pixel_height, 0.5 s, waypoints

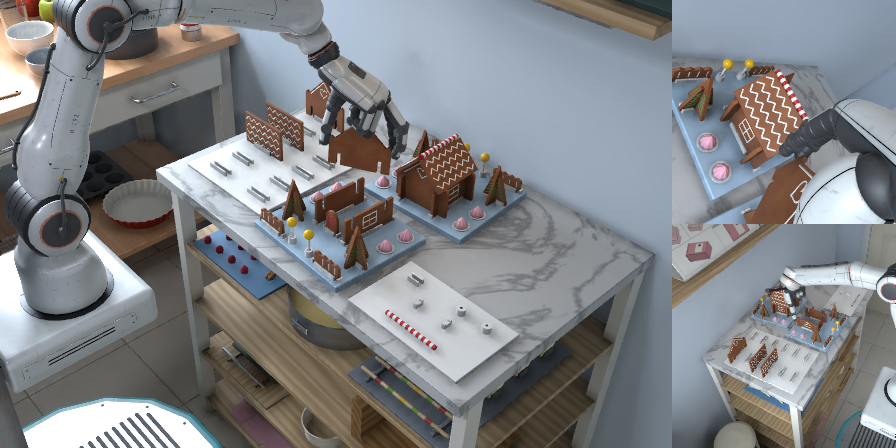R 56 879 1434, -6 100 -6, 98 4 -22, 126, tips 20 -6 177, 33 138 179, 9 146 178, -14 61 79, -31 60 72. Base. Camera 1031, 1 61 79, 100 -1 0

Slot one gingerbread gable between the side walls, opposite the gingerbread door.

R368150156496543498485t501506501m500492501r499500500l501500500 B500500500
